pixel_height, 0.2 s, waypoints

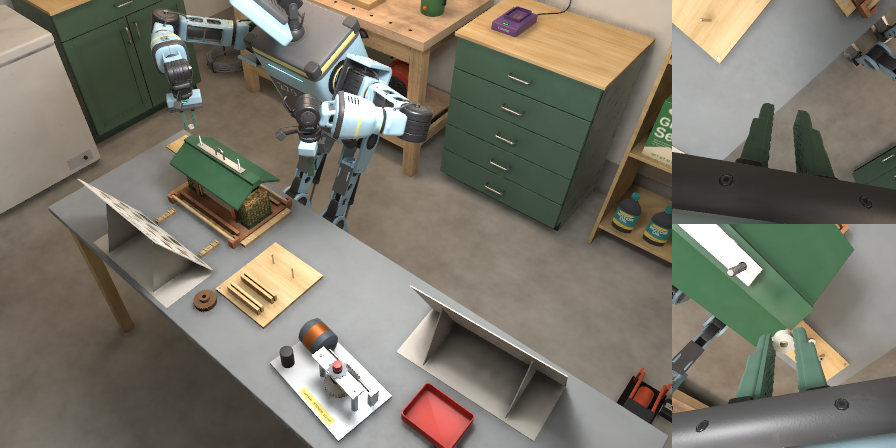R -535 1178 1641, 0 100 1, -97 0 -25, 19. L -101 1124 1326, 0 100 -1, 18 1 98, 20. Base. Camera 1440, -2 72 70, 100 3 0

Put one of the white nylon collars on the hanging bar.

R193124284499496500491 L312168316 B500500500
